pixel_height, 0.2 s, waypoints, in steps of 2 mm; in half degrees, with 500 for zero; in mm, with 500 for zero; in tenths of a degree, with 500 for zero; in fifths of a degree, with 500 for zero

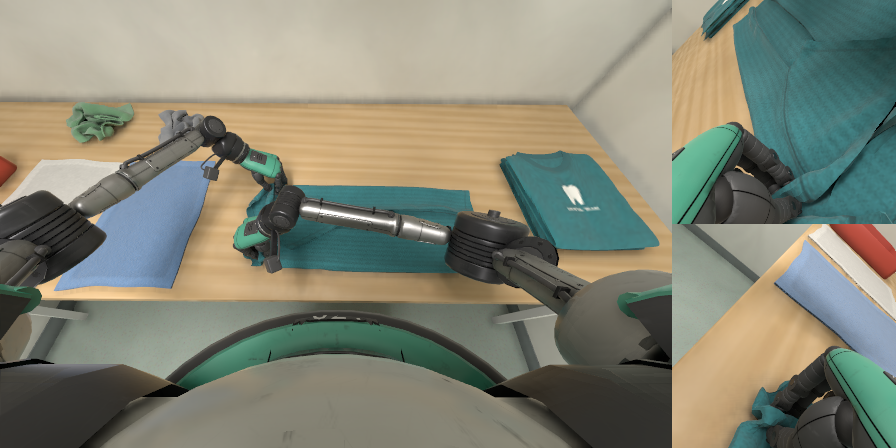R -193 536 214, 0 100 0, -100 0 1, 5, tips 14 33 125, 21 53 126, 3 53 127, -13 48 121, -27 49 109. L -185 536 420, 0 100 1, -100 0 0, 1, tips 15 -37 125, 21 -53 126, 4 -52 125, -13 -47 122, -27 -49 109. Base. Head 0 57. Camera 1356, 0 87 49, 100 0 0

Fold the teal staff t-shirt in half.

R260251416500500500495t502515496i499489496m501495498r500500500l500500500 L274187416500500500499t501483494i499508497m500503498r500500500l500500500 B500500500
